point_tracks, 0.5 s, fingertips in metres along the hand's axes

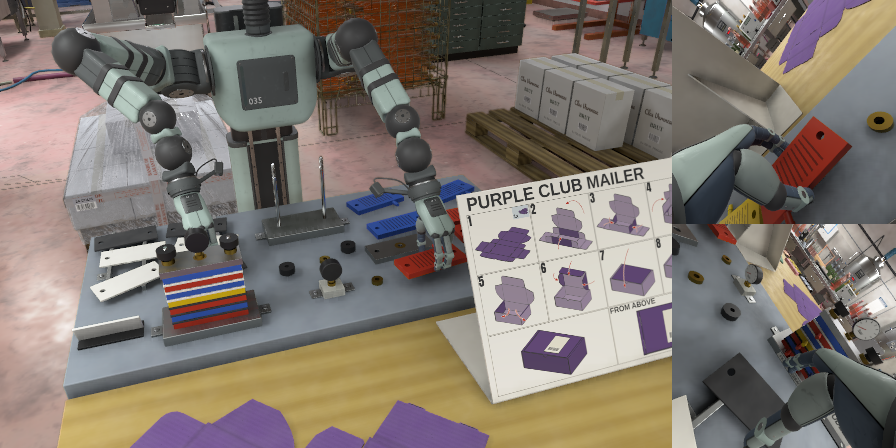R -255 51 1119, 5 87 50, 45 43 -79, 81, tips 12 -11 103, 20 89 104, 5 89 105, -8 33 56. L 187 64 1100, 5 87 49, -40 -44 81, 52, tips 13 -6 105, 20 -71 105, 5 -71 105, -8 -35 47. Base. Camera 648, -4 -87 -49
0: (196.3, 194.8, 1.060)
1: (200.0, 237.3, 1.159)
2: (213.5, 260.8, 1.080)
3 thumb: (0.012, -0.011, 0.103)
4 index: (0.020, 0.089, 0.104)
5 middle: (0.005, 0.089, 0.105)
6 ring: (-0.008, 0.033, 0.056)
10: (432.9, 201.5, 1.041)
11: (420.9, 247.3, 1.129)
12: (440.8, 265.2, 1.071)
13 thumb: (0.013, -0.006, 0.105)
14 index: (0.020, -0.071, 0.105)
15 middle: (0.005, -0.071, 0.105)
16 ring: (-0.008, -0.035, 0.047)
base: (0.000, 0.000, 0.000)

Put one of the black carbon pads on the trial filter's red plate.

0: (196.0, 194.6, 1.060)
1: (199.8, 237.1, 1.159)
2: (213.2, 260.6, 1.080)
3 thumb: (0.013, -0.011, 0.103)
4 index: (0.020, 0.089, 0.105)
5 middle: (0.005, 0.090, 0.105)
10: (401.0, 151.4, 1.036)
11: (393.6, 202.8, 1.119)
12: (407.7, 215.3, 1.072)
13 thumb: (0.015, -0.025, 0.102)
14 index: (0.019, -0.062, 0.104)
15 middle: (0.005, -0.062, 0.103)
